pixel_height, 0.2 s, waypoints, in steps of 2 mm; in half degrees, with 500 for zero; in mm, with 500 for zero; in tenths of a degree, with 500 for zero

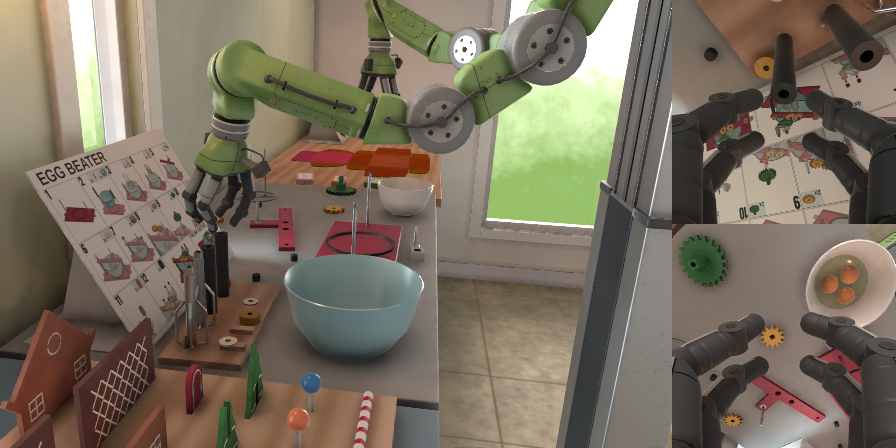R 115 182 1575, 0 100 0, 73 0 -68, 25, tips 18 -21 147, 18 20 146, -18 20 146, -18 -21 146. L -193 295 935, -20 97 16, -61 0 -79, 29, tips 18 23 146, 18 -23 146, -18 -23 146, -18 23 146. Base. Camera 1269, 1 31 95, 100 -3 0

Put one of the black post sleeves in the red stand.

R376109544500500500501t500500500i500501500m500501500r500500500 L215224480500500500501t500500500i500499500m500500500r500500500 B500500500
